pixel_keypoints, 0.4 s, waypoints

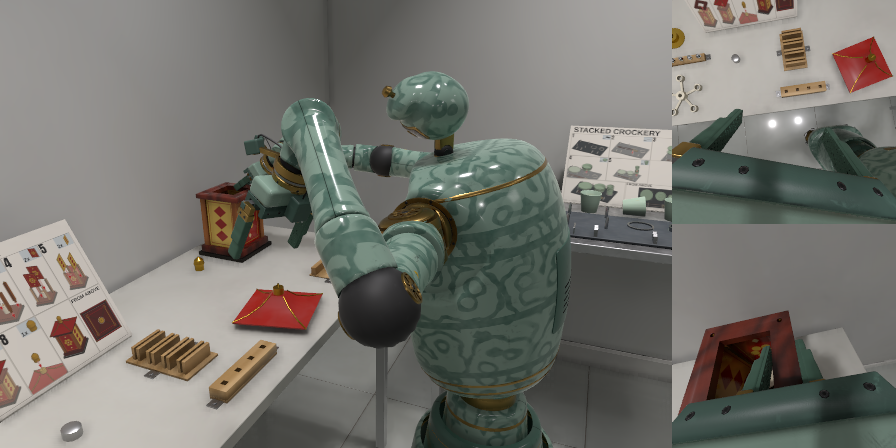R -294 -123 1707, -73 43 53, 43 -31 85, 32. L -111 33 874, -37 79 48, 70 -11 71, 110. Base. Camera 649, -2 -94 -33

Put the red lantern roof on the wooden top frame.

R435408494402440488416431501 L435440551434518532398526592 B500500500
